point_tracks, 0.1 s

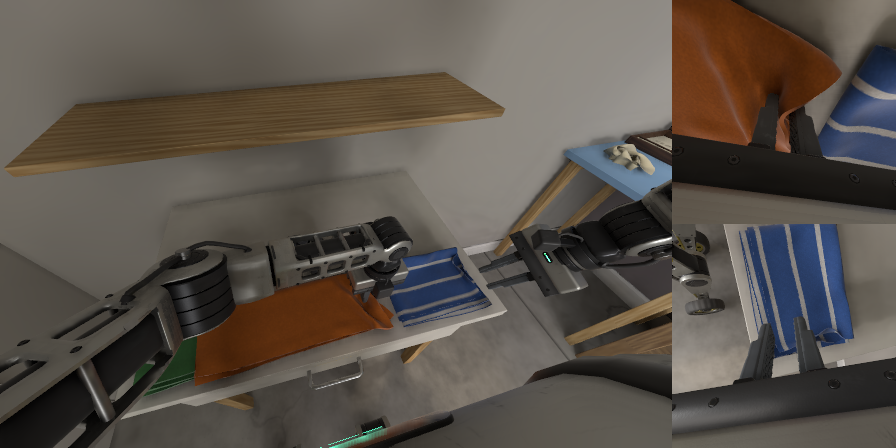R 307 104 474, -49 47 74, -23 -88 41, 22. L 77 166 556, -6 67 74, 96 -16 22, 14. Base. Head -14 49. Camera 1344, 0 -66 -75
0: (561.6, 252.7, 0.386)
1: (495.3, 286.2, 0.466)
2: (484.8, 265.6, 0.483)
10: (377.9, 266.5, 0.468)
11: (374.8, 292.6, 0.560)
12: (361.4, 295.9, 0.553)
base: (0.000, 0.000, 0.000)
head: (-0.248, 0.849)

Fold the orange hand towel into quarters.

0: (561.2, 252.5, 0.387)
1: (495.1, 286.1, 0.466)
2: (484.5, 265.5, 0.483)
10: (375.6, 267.3, 0.468)
11: (371.4, 293.5, 0.560)
12: (359.8, 296.4, 0.553)
